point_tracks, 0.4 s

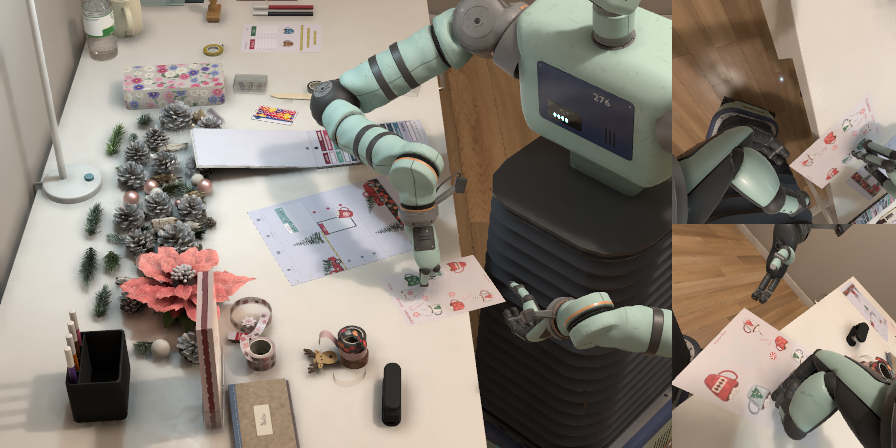R 155 87 1908, 2 53 85, 9 84 -53, 0, tips 18 37 67, 15 40 104, 5 37 63. L 288 126 1823, -44 -55 71, -2 -79 -62, 46, tips 13 -10 104, 18 -68 105, 4 -69 105. Camera 1300, 0 -77 -64
0: (429.5, 237.5, 1.806)
1: (425.4, 268.9, 1.913)
2: (426.9, 279.1, 1.902)
3: (0.018, 0.037, 0.067)
4: (0.015, 0.040, 0.104)
5: (0.005, 0.037, 0.063)
10: (554.5, 346.3, 1.738)
11: (513.3, 284.9, 1.803)
12: (510.1, 315.0, 1.843)
13: (0.013, -0.010, 0.104)
14: (0.018, -0.068, 0.105)
15: (0.004, -0.069, 0.105)

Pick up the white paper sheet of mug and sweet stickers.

0: (429.0, 239.1, 1.808)
1: (424.8, 270.4, 1.915)
2: (426.3, 280.6, 1.904)
3: (0.018, 0.037, 0.068)
4: (0.012, 0.054, 0.107)
10: (538.4, 346.6, 1.785)
11: (498.5, 290.1, 1.854)
12: (496.2, 313.1, 1.886)
13: (0.013, -0.017, 0.104)
14: (0.018, -0.060, 0.105)
15: (0.004, -0.060, 0.105)
